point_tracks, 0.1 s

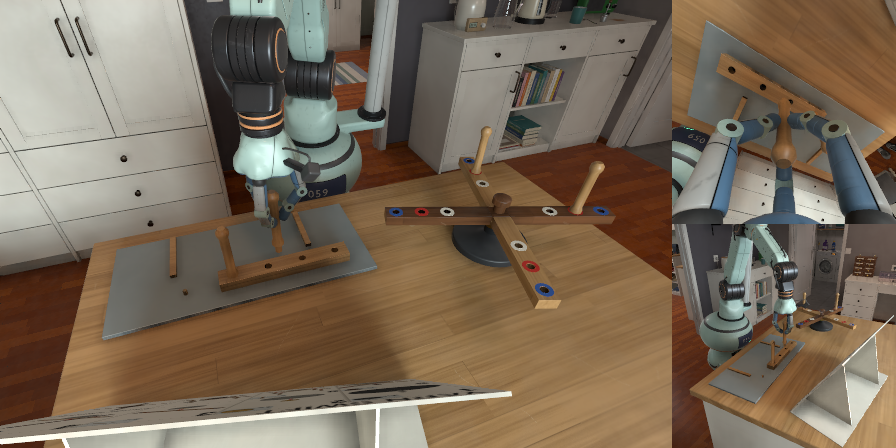R -101 -15 603, 0 78 63, -94 21 -26, 9, tips 0 -13 145, 11 7 145, -11 6 145. Base. Camera 515, 0 -78 -63
0: (264.3, 147.4, 0.527)
1: (282.2, 212.2, 0.606)
2: (264.4, 215.9, 0.599)
3: (0.000, -0.013, 0.145)
4: (0.011, 0.007, 0.145)
5: (-0.011, 0.006, 0.145)
base: (0.000, 0.000, 0.000)

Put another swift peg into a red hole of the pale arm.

0: (294.7, 133.8, 0.507)
1: (311.5, 202.0, 0.587)
2: (289.0, 206.8, 0.577)
3: (0.000, 0.010, 0.131)
4: (-0.017, -0.009, 0.123)
5: (0.017, -0.010, 0.123)
